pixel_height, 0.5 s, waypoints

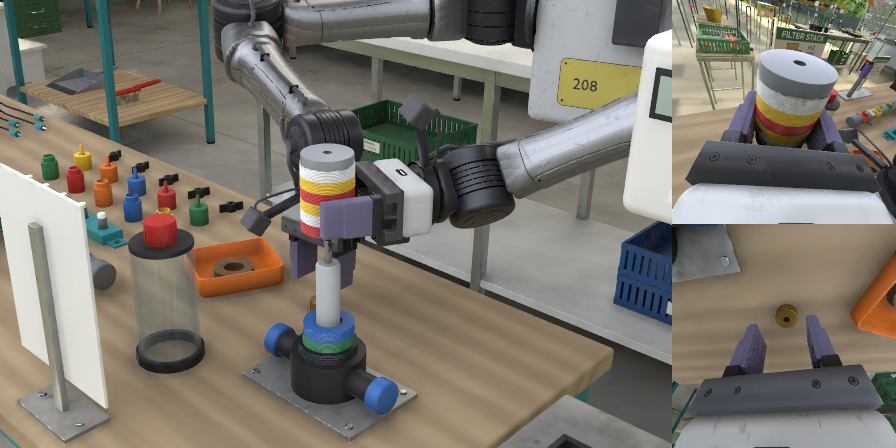R -17 525 1009, -2 100 -3, -75 0 67, 50. L -13 362 840, -95 0 -33, -33 0 95, 56. Base. Camera 582, 0 41 91, 100 0 0

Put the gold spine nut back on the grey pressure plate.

R321293025503500497496 L322227198500500500496 B500500500
